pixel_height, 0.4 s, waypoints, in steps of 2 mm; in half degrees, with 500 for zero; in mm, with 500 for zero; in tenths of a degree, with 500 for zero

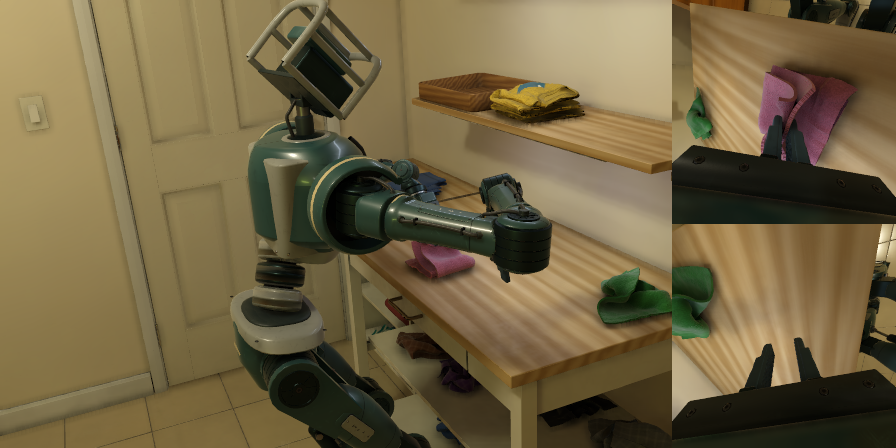R 318 627 1362, 18 95 24, -90 26 -34, 29. L 195 679 1699, 27 79 -55, -35 62 71, 7. Base. Camera 1524, -3 33 94, 100 9 0

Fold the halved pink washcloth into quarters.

R512271449 L432245416495500497499 B500500500
